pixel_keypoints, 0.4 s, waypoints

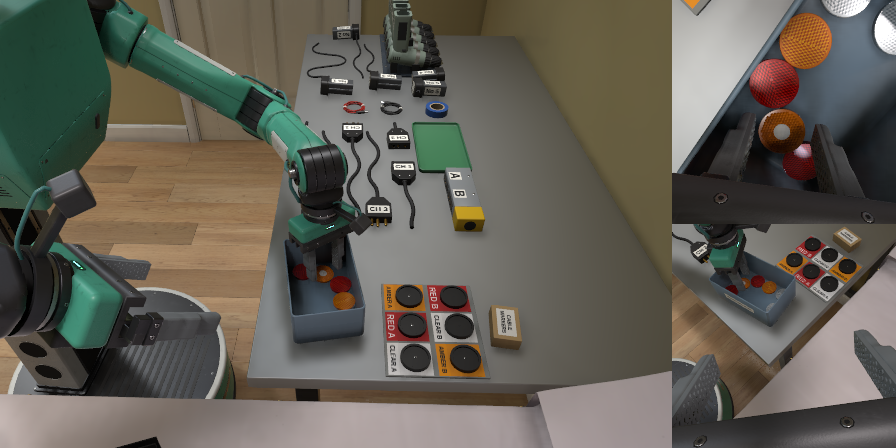R -169 72 512, 52 14 84, 76 37 -54, 110. L -21 80 929, 3 81 59, -82 36 -46, 46. Camera 711, 0 -74 -67

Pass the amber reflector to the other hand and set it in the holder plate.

R217599500299564500373650500 L489490509474579507502559510
